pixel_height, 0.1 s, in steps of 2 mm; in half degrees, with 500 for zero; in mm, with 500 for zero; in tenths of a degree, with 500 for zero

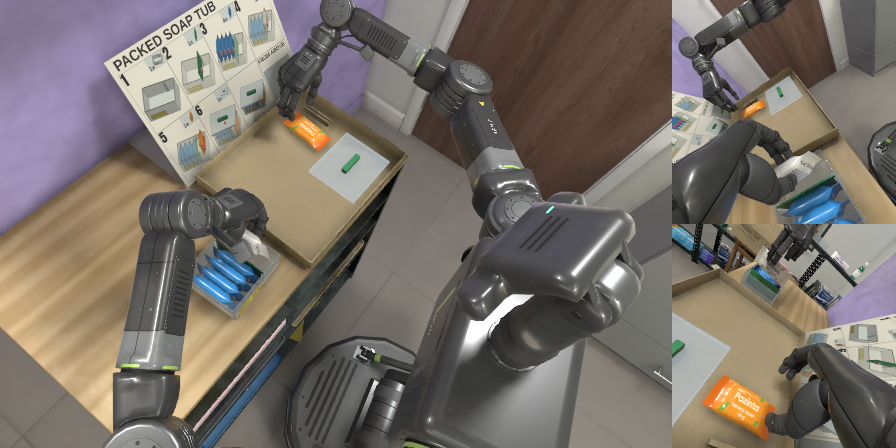R 22 799 727, -5 100 -5, -65 -7 -75, 55, tips 15 12 125, 24 82 125, 7 81 125, -10 40 66, -21 39 59. L -62 759 368, 8 100 -5, -56 1 -83, 17, tips 15 -31 124, 24 -63 125, 6 -63 125, -10 -43 56, -22 -42 51. Base. Camera 1733, 12 88 47, 99 -13 0

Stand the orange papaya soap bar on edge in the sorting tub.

R300109453503500498499t500500500m500499500r500500500l500500500 L247238481499500501486t501484495i499509497m501506498r500500500l500500500 B500500500
